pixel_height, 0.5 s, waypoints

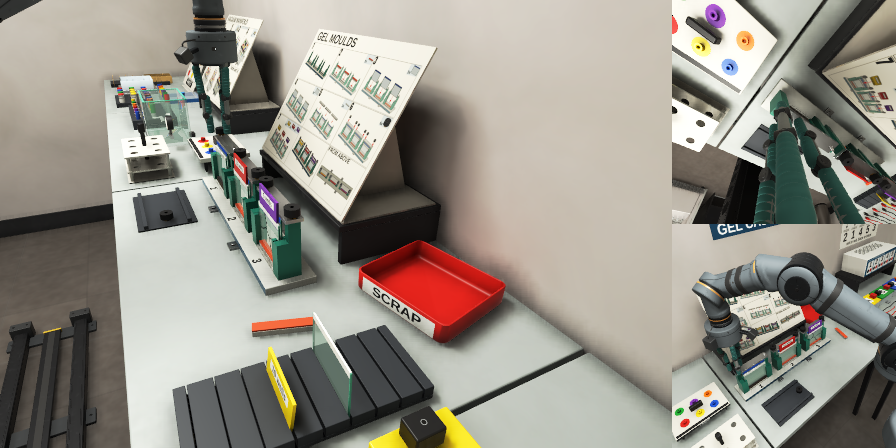R -257 260 957, 0 100 0, 95 0 31, 30. Base. Camera 399, 1 47 88, 100 -2 0

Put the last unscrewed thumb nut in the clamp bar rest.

R220125138501637500500
